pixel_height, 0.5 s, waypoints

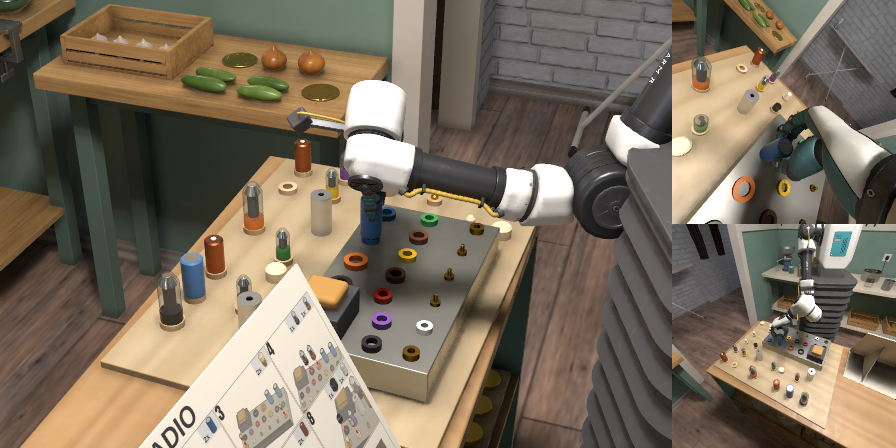R 50 759 1252, 0 100 0, 16 0 99, 24, tips 13 27 124, 24 66 125, 6 65 125, -10 43 56, -22 42 51. Base. Camera 882, 0 53 85, 100 0 0

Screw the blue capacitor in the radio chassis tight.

R369204122500483500511t501495500i500506500m500506500r500500500l501500500 B500500500
